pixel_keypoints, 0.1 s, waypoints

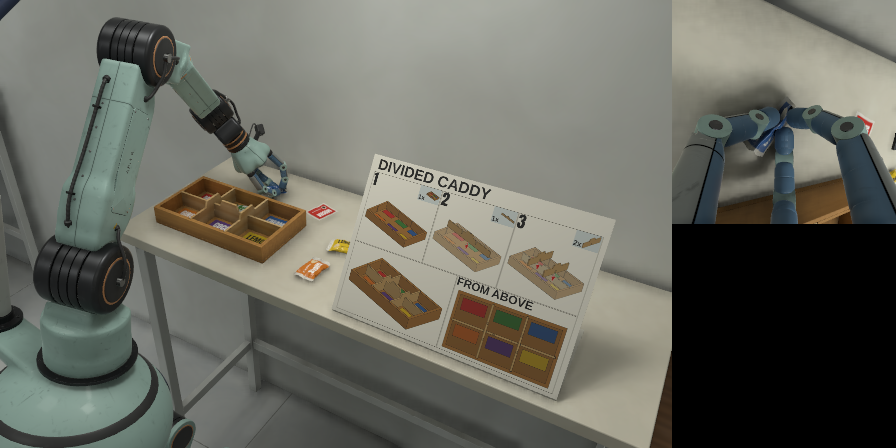R -142 -89 1544, 52 63 57, 61 19 -77, 9, tips 0 -13 145, 10 6 145, -11 7 145. Base. Camera 1647, 1 -83 -55

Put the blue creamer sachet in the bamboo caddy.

R410394500438444498442445502t500499499i499500499m501500500 B500500500
